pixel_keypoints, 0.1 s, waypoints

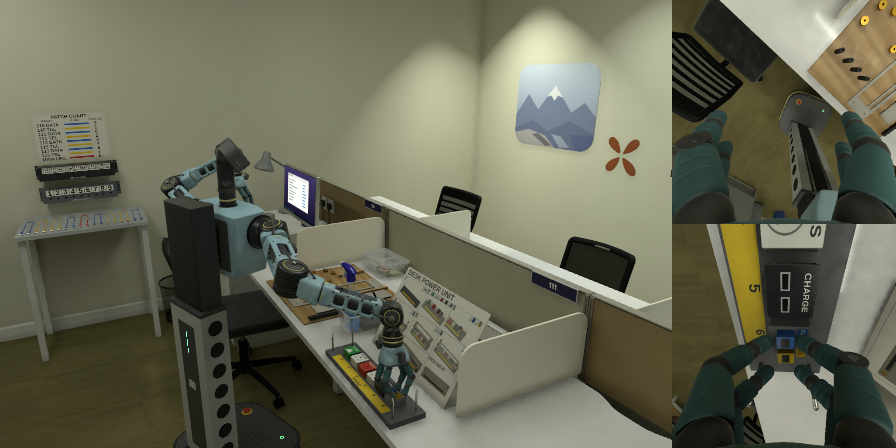R 168 470 1423, 6 99 10, 90 -9 42, 22, tips 18 -19 131, 19 19 131, -19 19 131, -19 -19 131. L -435 -85 2233, 2 96 29, 91 11 -40, 112, tips 19 66 131, 19 -66 131, -19 -66 131, -19 66 131. Base. Camera 1672, -2 -96 -28

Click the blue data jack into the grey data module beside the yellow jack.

R557685501553747502563744499t500507500i500493500m500494500r500508500 L400431500414472500390468500 B500500500
